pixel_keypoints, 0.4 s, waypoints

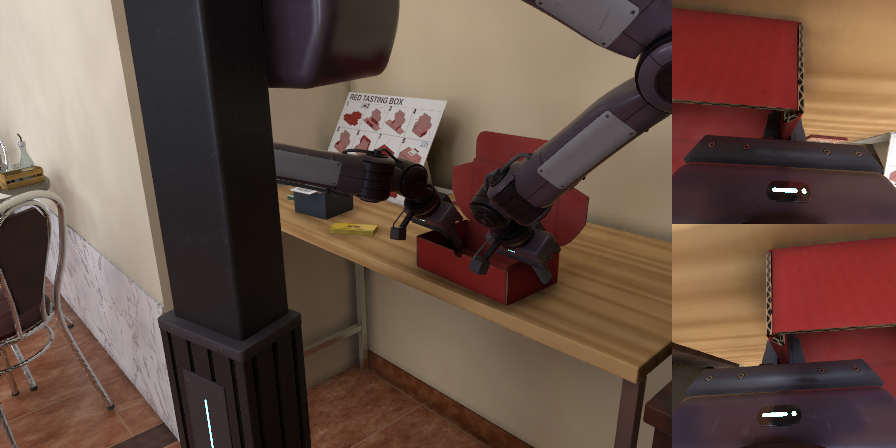R 369 91 1029, 55 60 58, -57 -24 78, 9. L 247 37 1204, 55 60 58, -57 -25 79, 9. Base. Camera 481, -6 -94 -33

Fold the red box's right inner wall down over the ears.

R683523493717587489696575500 L586476509605524510617530507 B500500500
